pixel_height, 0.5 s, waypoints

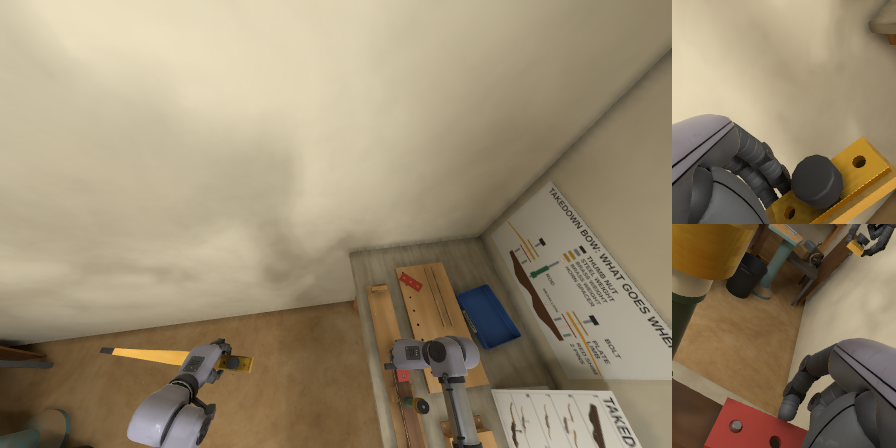R 201 873 35, 0 100 0, -100 0 0, 18, tips 16 23 109, 23 67 109, 5 44 67, -12 41 60, -27 39 55. L -323 794 33, 0 100 0, -8 0 -100, 33, tips 15 -24 124, 23 -71 125, 5 -71 125, -12 -43 56, -28 -40 51. Base. Head 0 58. Camera 968, 0 85 53, 100 0 0

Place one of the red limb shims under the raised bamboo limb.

R398362084500500500497t500501499i500497499m500500500r500500500l500500500 L222361174500500500485t502479494i500510498m500510497r500500500l500500500 B500500500
